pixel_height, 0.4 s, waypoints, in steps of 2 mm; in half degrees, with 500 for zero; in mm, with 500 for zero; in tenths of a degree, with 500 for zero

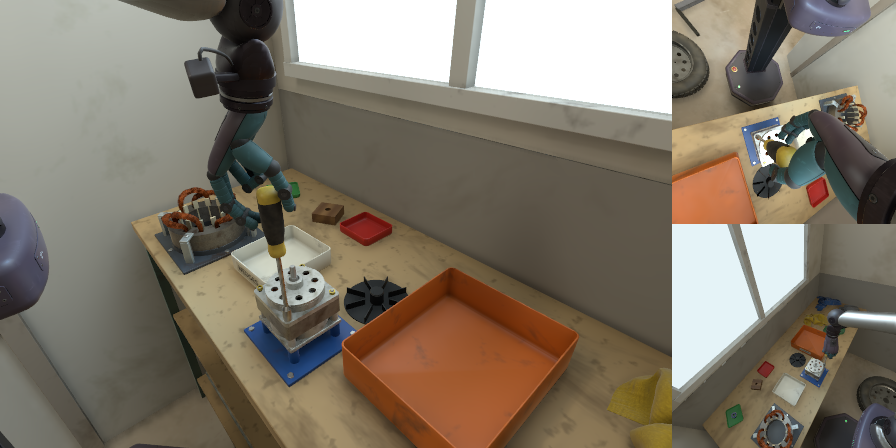R -101 237 438, 45 89 -3, -87 44 20, 44, tips 15 18 125, 24 76 126, 7 76 126, -10 41 65, -22 40 58. Base. Camera 1360, -3 51 86, 100 5 0

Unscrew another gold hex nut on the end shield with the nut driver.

R268204565506621509499t499501499i501500500m500500500r500500500l501499502 B500499500
